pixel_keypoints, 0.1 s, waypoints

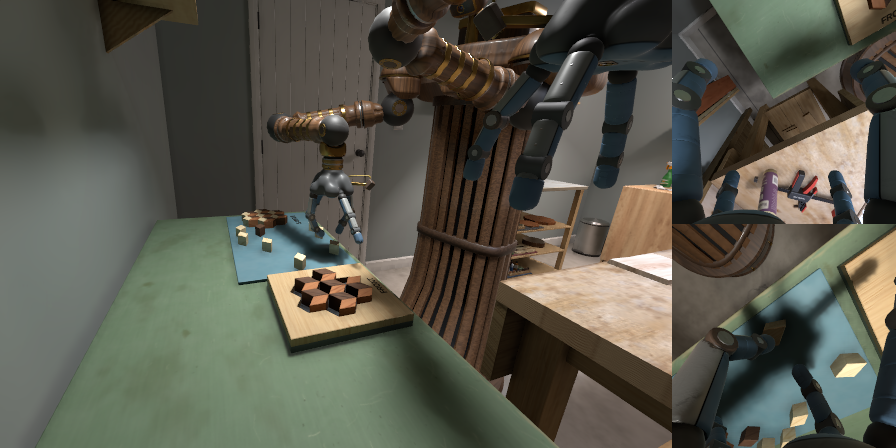R -17 17 912, -4 96 29, -85 12 -51, 39, tips 0 -29 179, 146 0 158, 0 29 179, -144 0 160. L 245 -44 316, -4 95 30, -59 -27 76, 195, tips 0 110 179, 110 0 179, 0 -110 179, -110 0 179. Base. Camera 377, 4 -95 -30

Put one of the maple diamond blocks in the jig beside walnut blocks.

R489440591493492590483496588t500501500i500500500m500500500r497500497 L771241499638417499882470497 B500500500
